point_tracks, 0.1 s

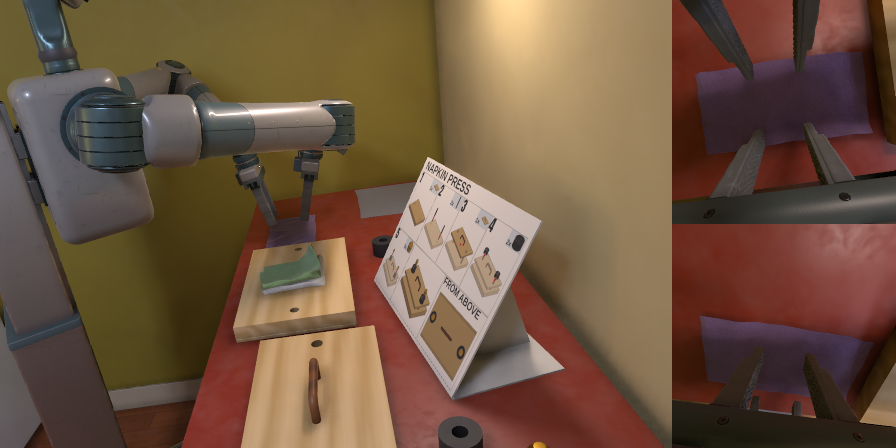R -89 -33 1504, -12 93 35, 3 36 -93, 55. L -183 -18 1506, 34 87 35, 3 36 -93, 54. Base. Camera 565, -14 -92 -36
0: (308.4, 171.4, 1.462)
1: (304.2, 207.3, 1.539)
2: (303.6, 216.1, 1.469)
10: (254.8, 179.0, 1.464)
11: (270.2, 221.2, 1.472)
12: (272.3, 212.2, 1.541)
base: (0.000, 0.000, 0.000)

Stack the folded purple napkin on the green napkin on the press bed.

0: (306.7, 176.2, 1.466)
1: (305.4, 212.0, 1.544)
2: (304.9, 221.0, 1.475)
10: (253.6, 185.2, 1.470)
11: (271.8, 226.2, 1.477)
12: (273.8, 217.0, 1.546)
